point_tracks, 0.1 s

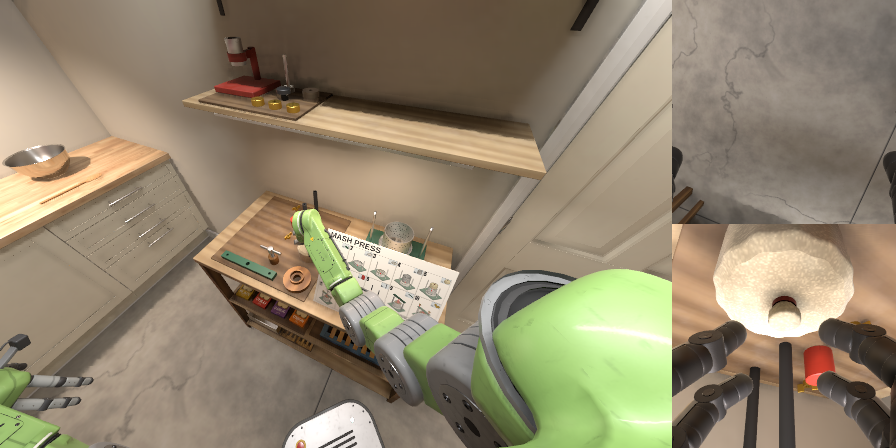R -110 56 917, -10 23 97, -98 14 -13, 42, tips 19 -29 147, 18 28 147, -18 29 147, -18 -29 146. L -642 354 495, -16 50 85, 97 24 4, 126, tips 18 74 147, 18 -74 147, -18 -74 147, -18 74 147. Base. Head -21 46. Camera 1679, 0 -69 -72
0: (307.5, 230.8, 0.801)
1: (315.6, 235.5, 0.921)
2: (300.5, 237.7, 0.913)
3: (0.019, -0.029, 0.147)
4: (0.018, 0.028, 0.147)
5: (-0.018, 0.029, 0.147)
6: (-0.018, -0.029, 0.146)
10: (-20.1, 390.3, 0.393)
11: (77.9, 390.2, 0.498)
12: (10.8, 375.9, 0.493)
13: (0.018, 0.074, 0.147)
14: (0.018, -0.074, 0.147)
15: (-0.018, -0.074, 0.147)
16: (-0.018, 0.074, 0.147)
base: (0.000, 0.000, 0.000)
head: (-0.366, 0.802)

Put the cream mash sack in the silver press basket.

0: (307.5, 231.9, 0.821)
1: (315.5, 236.3, 0.941)
2: (300.7, 238.5, 0.933)
3: (0.019, -0.029, 0.146)
4: (0.018, 0.029, 0.147)
6: (-0.018, -0.029, 0.147)
10: (-19.9, 390.1, 0.394)
11: (78.0, 390.1, 0.498)
12: (10.9, 375.8, 0.493)
